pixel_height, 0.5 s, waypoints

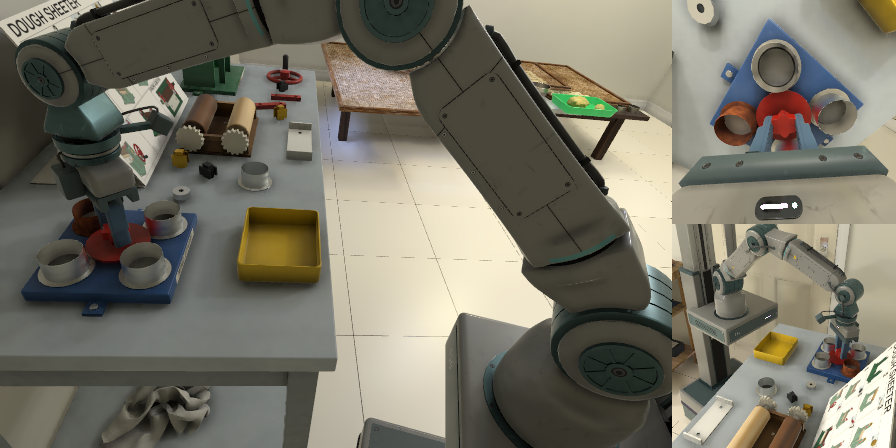R -269 387 440, 0 100 0, 72 0 -69, 30. Base. Camera 438, 7 61 79, 99 -11 0

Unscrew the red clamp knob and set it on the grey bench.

R115227054499363501470 B500500500
